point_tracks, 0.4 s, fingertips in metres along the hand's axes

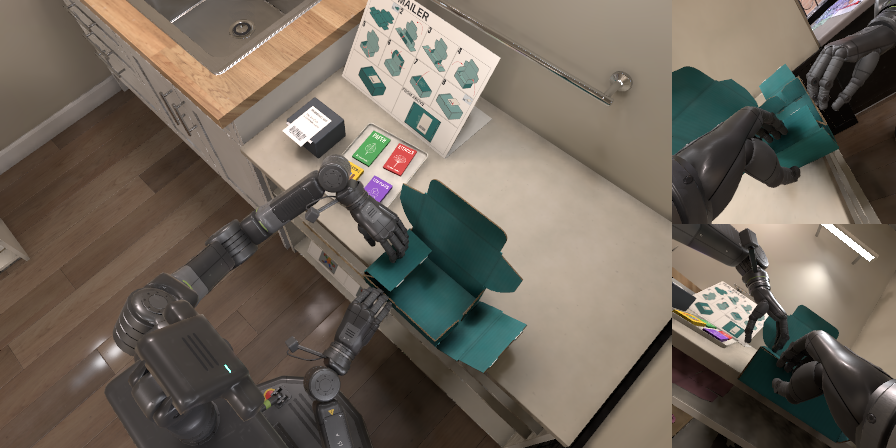R 82 172 1188, 51 -37 78, 25 -80 -54, 18, tips 16 30 124, 21 63 126, 4 63 125, -12 63 121, -28 66 110. L 110 59 1219, 27 58 77, -68 -45 58, 55, tips 15 -12 124, 21 -82 126, 3 -82 126, -12 -82 122, -28 -84 109. Base. Camera 1979, -9 -45 -89
0: (345.1, 325.4, 1.094)
1: (368.4, 303.9, 1.198)
2: (373.2, 291.9, 1.178)
3 thumb: (0.016, 0.030, 0.124)
4 index: (0.021, 0.063, 0.126)
5 middle: (0.004, 0.063, 0.125)
6 ring: (-0.012, 0.063, 0.121)
7 little: (-0.028, 0.066, 0.110)
10: (370.8, 218.2, 1.126)
11: (370.3, 240.8, 1.240)
12: (393.8, 256.1, 1.197)
13 thumb: (0.015, -0.012, 0.124)
14 index: (0.021, -0.082, 0.126)
15 middle: (0.003, -0.082, 0.126)
16 ring: (-0.012, -0.082, 0.122)
17 little: (-0.028, -0.084, 0.109)
base: (0.000, 0.000, 0.000)

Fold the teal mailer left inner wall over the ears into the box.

0: (347.1, 322.3, 1.093)
1: (369.9, 302.0, 1.198)
2: (374.9, 289.6, 1.178)
3 thumb: (0.015, 0.030, 0.124)
4 index: (0.021, 0.063, 0.125)
5 middle: (0.004, 0.064, 0.125)
6 ring: (-0.012, 0.065, 0.122)
10: (371.6, 216.7, 1.121)
11: (370.6, 239.4, 1.235)
12: (393.8, 254.6, 1.193)
13 thumb: (0.015, -0.012, 0.125)
15 middle: (0.003, -0.079, 0.127)
base: (0.000, 0.000, 0.001)
